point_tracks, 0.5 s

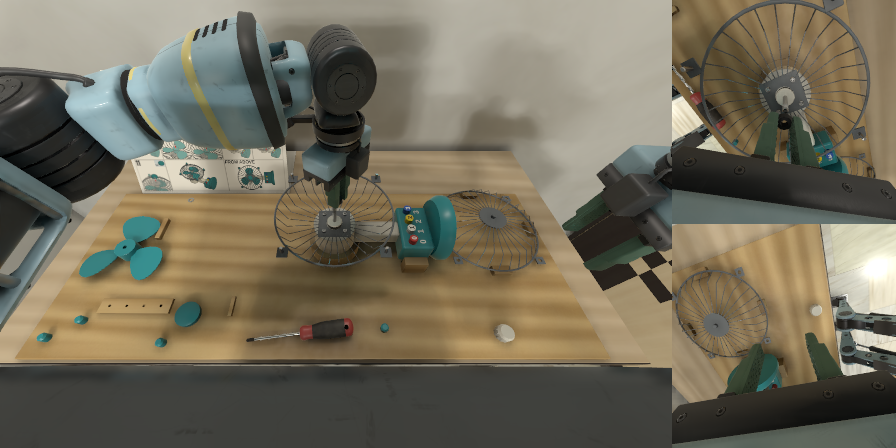R 350 26 334, -1 57 82, -7 82 -57, 52. L 3 -50 438, 0 58 81, 58 -66 47, 16. Base. Head 0 55. Camera 516, 0 -58 -82
0: (692.2, 179.3, 0.236)
1: (573.2, 220.4, 0.355)
2: (600.8, 265.4, 0.314)
10: (337.5, 138.6, 0.340)
11: (342.4, 189.8, 0.446)
12: (330.9, 201.8, 0.429)
base: (0.000, 0.000, 0.000)
head: (0.001, 0.954)

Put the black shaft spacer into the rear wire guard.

0: (692.3, 179.4, 0.236)
1: (573.3, 220.4, 0.355)
2: (600.9, 265.4, 0.314)
10: (334.0, 142.8, 0.350)
11: (337.1, 194.4, 0.453)
12: (330.8, 201.0, 0.443)
